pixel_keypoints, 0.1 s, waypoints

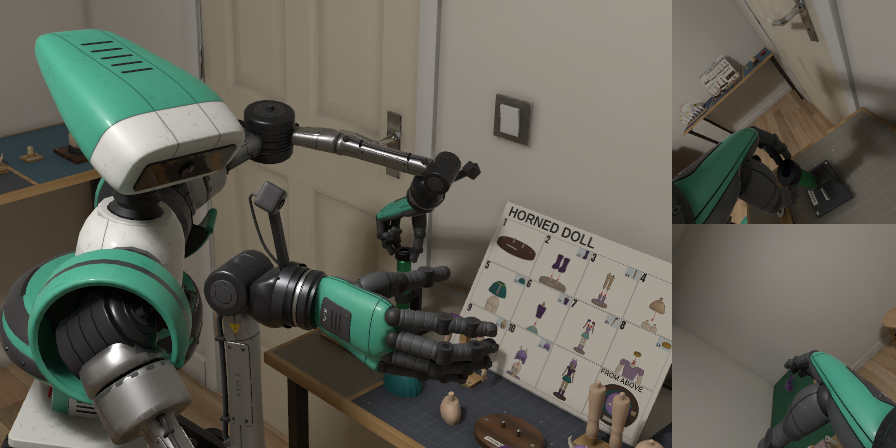R 119 76 954, 97 -8 25, 26 44 -86, 96, tips 15 -12 123, 21 106 124, 4 106 125, -13 107 122, -28 104 102. L 131 52 1914, 1 91 41, 66 30 -69, 35, tips 15 -22 125, 24 -72 126, 6 -72 126, -10 -40 66, -22 -39 60. Base. Camera 1003, 0 -91 -41

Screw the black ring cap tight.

R501636500600574500644666500 L567454500572545503561534498t500500499i500504500m500507500r500500499l500500500 B500500500
